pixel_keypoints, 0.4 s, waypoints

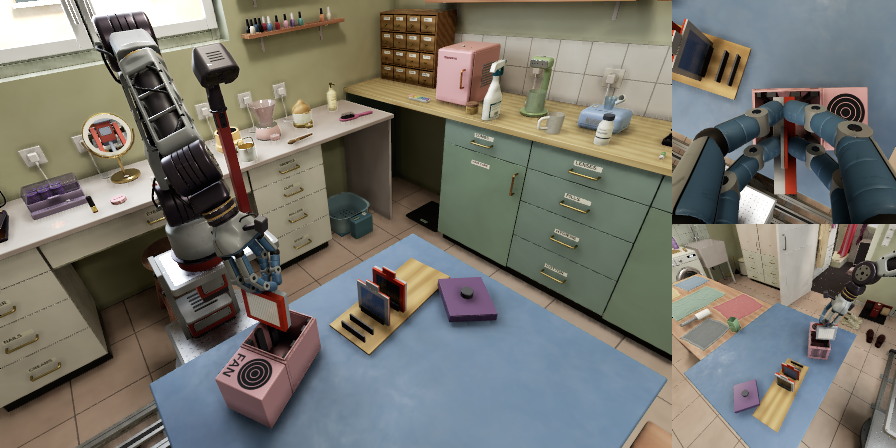R -134 113 729, 44 83 35, -43 54 -72, 0, tips 18 -7 146, 18 7 146, -18 9 147, -18 -9 147. Base. Camera 725, -9 -83 -56

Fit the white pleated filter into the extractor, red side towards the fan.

R413525501447594501441604501t500502499i500497499m500495498r500506498 B500500500
